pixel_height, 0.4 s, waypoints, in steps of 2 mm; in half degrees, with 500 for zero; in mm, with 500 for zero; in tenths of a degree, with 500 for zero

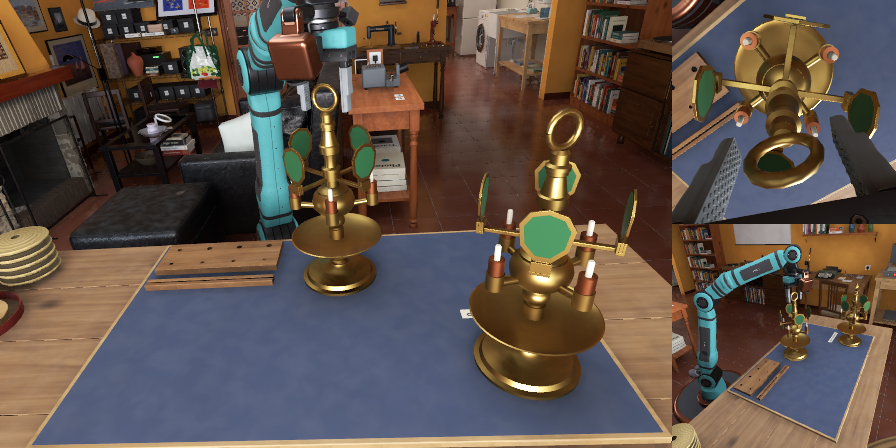R -32 181 784, 0 100 0, 91 0 -41, 68. Base. Camera 1405, -4 47 88, 100 8 0

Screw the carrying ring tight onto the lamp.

R325103612500379500464 B500500500
